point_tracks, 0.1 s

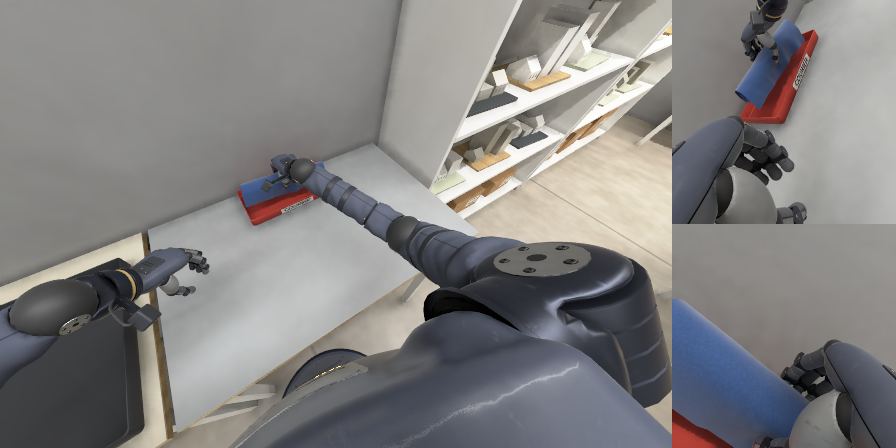R -192 -161 790, -21 30 93, -52 -84 15, 44, tips 19 14 125, 21 73 126, 4 72 125, -13 71 122, -28 69 110. L -319 126 512, 3 51 86, -27 83 -48, 30, tips 15 -24 124, 21 -70 126, 4 -69 125, -12 -70 122, -28 -72 109. Base. Head -29 54. Camera 651, 0 -59 -81
0: (279.7, 158.0, 0.678)
1: (284.9, 184.9, 0.785)
2: (276.1, 170.2, 0.795)
3: (0.019, 0.014, 0.125)
4: (0.021, 0.073, 0.126)
5: (0.004, 0.072, 0.125)
6: (-0.013, 0.071, 0.122)
7: (-0.028, 0.069, 0.110)
10: (158.2, 258.6, 0.409)
11: (188.9, 288.8, 0.500)
12: (201.5, 267.9, 0.524)
13: (0.015, -0.024, 0.124)
14: (0.021, -0.070, 0.126)
15: (0.004, -0.069, 0.125)
16: (-0.012, -0.070, 0.122)
17: (-0.028, -0.072, 0.109)
base: (0.000, 0.000, 0.000)
head: (-0.500, 0.941)

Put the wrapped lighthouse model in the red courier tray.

0: (278.4, 152.7, 0.696)
1: (282.0, 176.8, 0.806)
2: (275.4, 165.6, 0.811)
3: (0.018, 0.050, 0.116)
4: (0.021, 0.055, 0.121)
5: (0.004, 0.063, 0.123)
6: (-0.013, 0.067, 0.121)
7: (-0.027, 0.068, 0.110)
10: (158.0, 258.8, 0.409)
11: (188.8, 289.0, 0.500)
12: (201.4, 268.0, 0.524)
14: (0.021, -0.070, 0.125)
17: (-0.028, -0.072, 0.110)
head: (-0.501, 0.938)
